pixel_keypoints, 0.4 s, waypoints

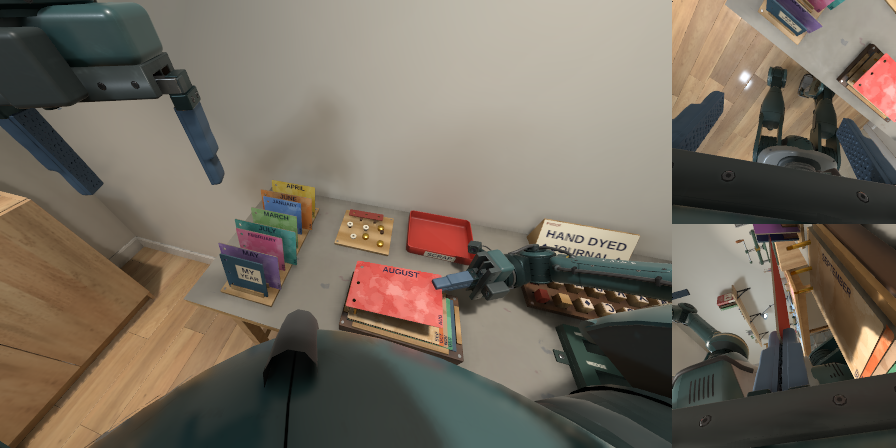R 209 123 454, -98 19 -3, 11 69 72, 1. L -184 -49 223, 0 69 73, 99 -10 10, 110. Base. Head -8 47. Camera 528, 0 -69 -73

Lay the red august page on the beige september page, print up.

R656579511601593515600599505 L197175501 B500500500
